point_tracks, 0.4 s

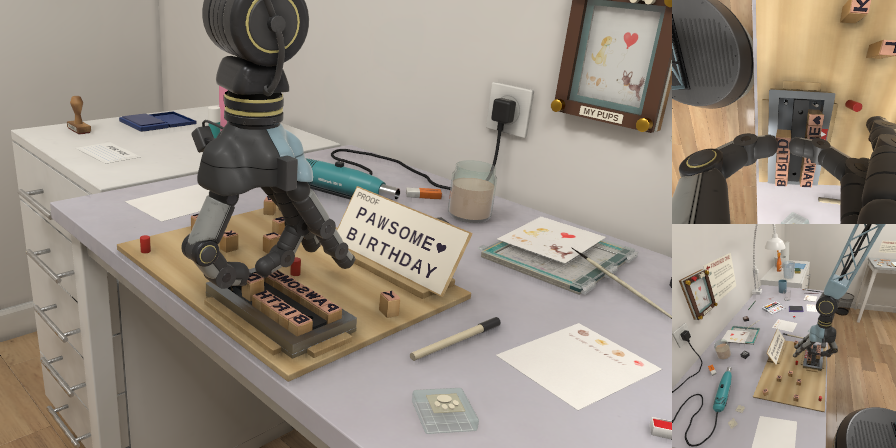R -93 58 755, -5 92 38, 74 -21 63, 12, tips 0 -20 158, 30 111 168, 0 16 160, -30 113 167. Base. Camera 399, 5 -92 -38
0: (252.5, 172.5, 0.710)
1: (239.5, 278.8, 0.745)
2: (263.4, 271.1, 0.766)
3: (0.000, -0.020, 0.158)
4: (0.030, 0.111, 0.168)
5: (0.000, 0.016, 0.160)
6: (-0.030, 0.113, 0.167)
base: (0.000, 0.000, 0.000)

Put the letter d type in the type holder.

0: (254.2, 179.1, 0.713)
1: (246.0, 283.0, 0.752)
2: (260.6, 278.2, 0.765)
3: (0.000, -0.018, 0.157)
4: (0.030, 0.111, 0.167)
5: (0.000, 0.014, 0.159)
6: (-0.030, 0.117, 0.164)
